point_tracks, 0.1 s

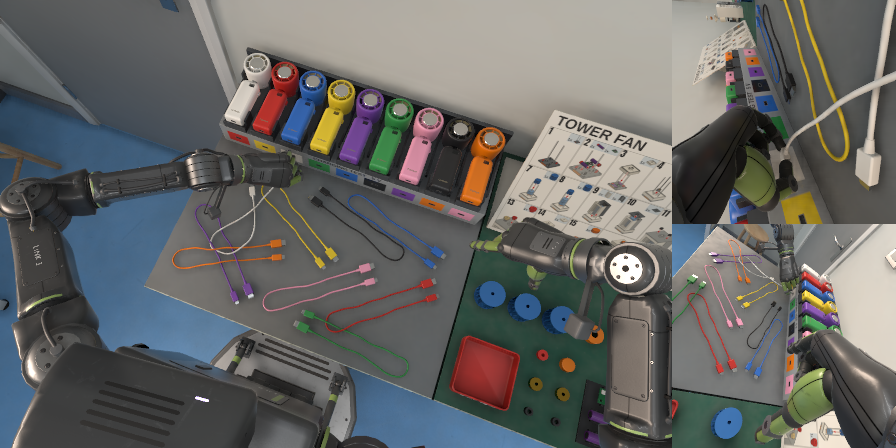R 288 69 748, -1 31 95, -80 -57 18, 72, tips 15 -12 123, 15 106 124, 6 44 75, -10 40 66, -21 39 60. L -111 -141 1011, 28 -46 85, -93 -35 12, 5, tips 17 -32 106, 19 -60 108, 6 -45 63, -10 -43 56, -22 -42 51. Base. Camera 951, 1 -32 -95
0: (534.1, 244.6, 0.634)
1: (526.7, 279.1, 0.740)
2: (480.1, 247.5, 0.757)
3: (0.015, -0.012, 0.123)
4: (0.015, 0.106, 0.124)
5: (0.006, 0.044, 0.075)
6: (-0.010, 0.040, 0.066)
7: (-0.021, 0.039, 0.060)
10: (265.8, 181.7, 0.910)
11: (282.2, 160.5, 1.013)
12: (292.2, 164.1, 1.010)
13: (0.017, -0.032, 0.106)
14: (0.019, -0.060, 0.108)
15: (0.006, -0.045, 0.063)
16: (-0.010, -0.043, 0.056)
17: (-0.022, -0.042, 0.051)
base: (0.000, 0.000, 0.000)

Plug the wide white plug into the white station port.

0: (534.1, 244.6, 0.634)
1: (526.6, 279.0, 0.740)
2: (480.2, 247.6, 0.757)
4: (0.016, 0.106, 0.124)
10: (264.8, 182.2, 0.913)
11: (284.0, 161.5, 1.015)
12: (291.8, 164.2, 1.011)
13: (0.018, -0.040, 0.102)
14: (0.020, -0.051, 0.104)
